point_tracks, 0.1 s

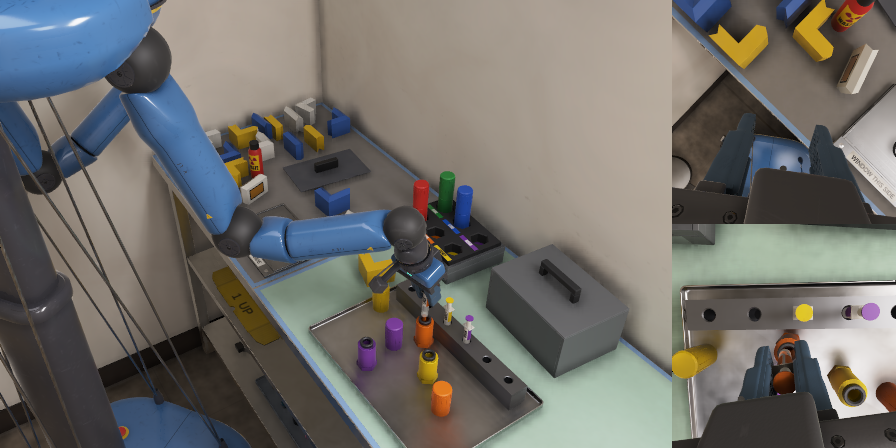R 184 139 1375, 29 59 75, 66 45 -60, 20. L -382 -213 1726, 16 54 83, 91 23 -33, 50. Base. Camera 1104, -3 -78 -62
0: (415.5, 259.5, 1.285)
1: (420.2, 287.9, 1.387)
2: (435.2, 298.1, 1.363)
10: (164.0, 104.6, 1.627)
11: (193.4, 140.1, 1.714)
12: (169.9, 134.7, 1.737)
base: (0.000, 0.000, 0.000)

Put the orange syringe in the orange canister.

0: (415.1, 268.5, 1.298)
1: (420.5, 296.5, 1.399)
2: (433.6, 305.6, 1.378)
10: (164.1, 104.6, 1.627)
11: (193.5, 140.1, 1.714)
12: (170.0, 134.7, 1.737)
